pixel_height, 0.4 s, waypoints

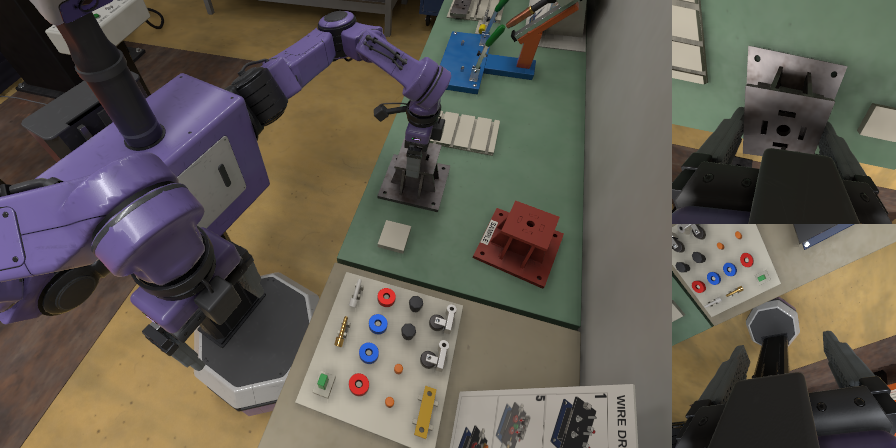R -165 434 179, 0 100 0, -55 0 -83, 94. L 144 672 667, 3 100 8, -35 8 -93, 90. Base. Camera 767, -6 81 58, 100 7 0

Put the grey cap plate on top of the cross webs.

R221320332 L417155092499500500488
